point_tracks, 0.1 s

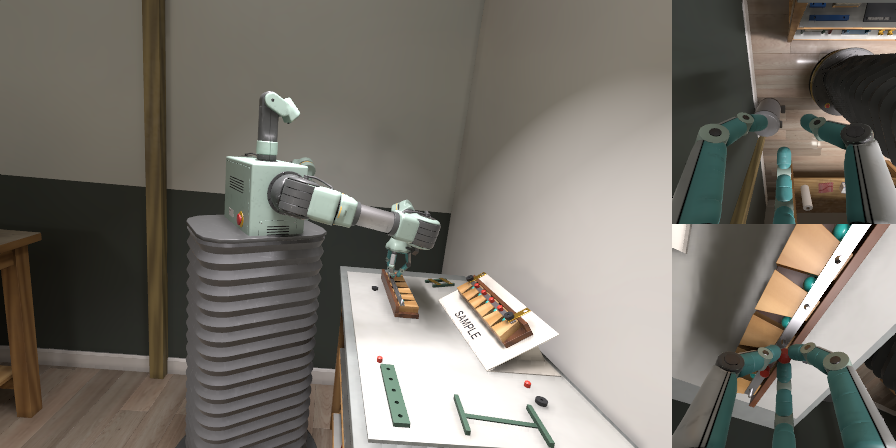R 223 187 1390, -10 97 21, -100 -9 -3, 11, tips 0 -13 146, 12 7 146, -11 7 146. L -157 -20 1686, -9 97 21, 51 22 -83, 44, tips 0 30 147, 25 -15 146, -26 -15 147. Base. Camera 547, 9 -97 -21
0: (398.0, 241.9, 1.364)
1: (397.8, 272.6, 1.390)
2: (389.8, 271.9, 1.389)
3: (0.000, -0.013, 0.146)
4: (0.012, 0.007, 0.146)
5: (-0.011, 0.007, 0.146)
10: (302.9, 193.0, 1.661)
11: (304.0, 220.3, 1.660)
12: (298.0, 217.3, 1.713)
13: (0.000, 0.030, 0.147)
14: (0.025, -0.015, 0.146)
15: (-0.026, -0.015, 0.147)
base: (0.000, 0.000, 0.000)

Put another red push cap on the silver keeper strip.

0: (398.0, 242.7, 1.365)
1: (396.3, 273.3, 1.391)
2: (391.1, 272.8, 1.390)
3: (0.000, -0.008, 0.144)
4: (0.006, 0.003, 0.143)
5: (-0.004, 0.003, 0.143)
13: (0.000, 0.030, 0.146)
14: (0.026, -0.015, 0.146)
15: (-0.026, -0.015, 0.146)
